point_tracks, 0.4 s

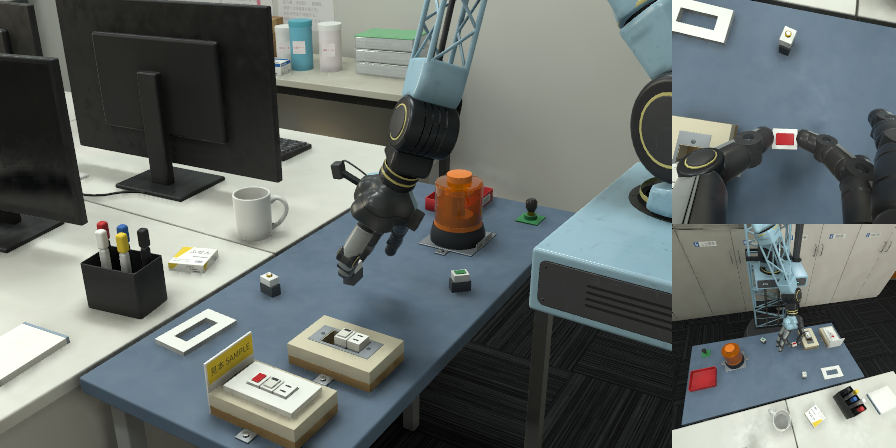R 30 61 1301, -35 73 59, 47 -40 78, 22, tips 0 -23 175, 30 99 175, 0 22 177, -30 95 176. Camera 685, -4 -91 -40
0: (380.9, 206.6, 1.230)
1: (347.4, 265.4, 1.284)
2: (358.8, 254.3, 1.317)
3: (0.000, -0.023, 0.175)
4: (0.030, 0.099, 0.175)
5: (0.000, 0.022, 0.177)
6: (-0.030, 0.095, 0.176)

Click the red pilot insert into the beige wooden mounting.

0: (365.6, 229.4, 1.135)
1: (333.6, 288.6, 1.198)
2: (343.1, 280.7, 1.219)
3: (0.000, -0.006, 0.169)
4: (0.030, 0.100, 0.174)
5: (0.000, -0.006, 0.165)
6: (-0.030, 0.094, 0.177)
